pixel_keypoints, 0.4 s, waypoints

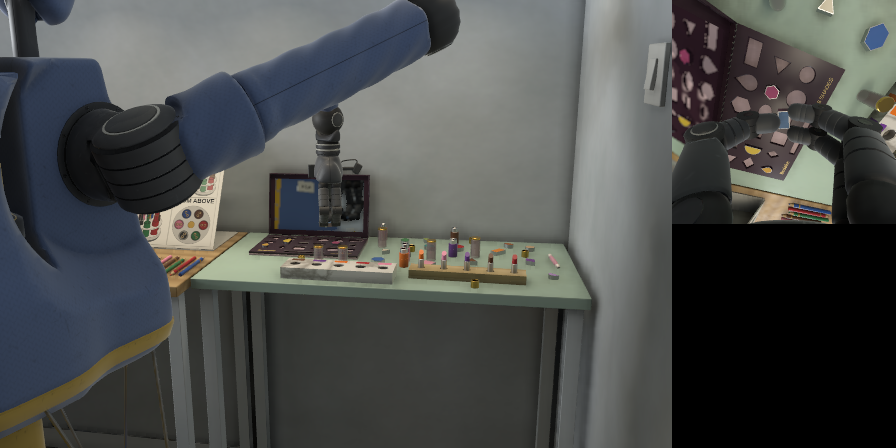R -19 1 1659, 0 97 23, 10 23 -97, 8, tips 0 -16 158, 15 14 160, -15 15 160. Base. Camera 459, -1 -97 -24

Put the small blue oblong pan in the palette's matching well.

R470436522472503519470506525t500503499i500498499m500497498 B500500500
